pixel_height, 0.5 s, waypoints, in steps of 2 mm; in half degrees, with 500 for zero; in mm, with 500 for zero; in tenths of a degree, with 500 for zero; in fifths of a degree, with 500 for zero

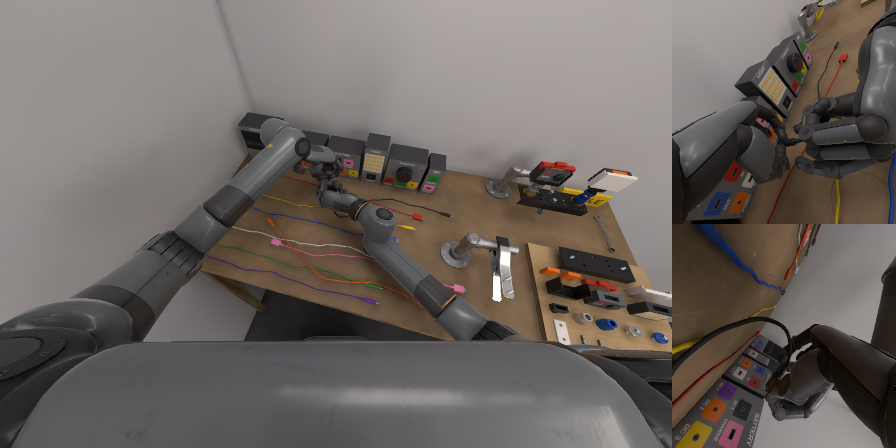R -19 527 475, -15 12 98, -99 -2 -15, 13, tips 25 25 124, 26 74 125, 6 35 77, -12 33 68. L -30 537 507, 5 100 -1, -85 4 -52, 0, tips 16 -44 106, 25 -63 109, 6 -45 64, -14 -43 56. Base. Head 0 58. Camera 1440, 0 85 53, 100 0 0

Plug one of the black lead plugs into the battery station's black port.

R330186458500500500501t500500500i500501500m500500500r500500500 L326178451500500500501t503490494i499510495m500500500r500500500
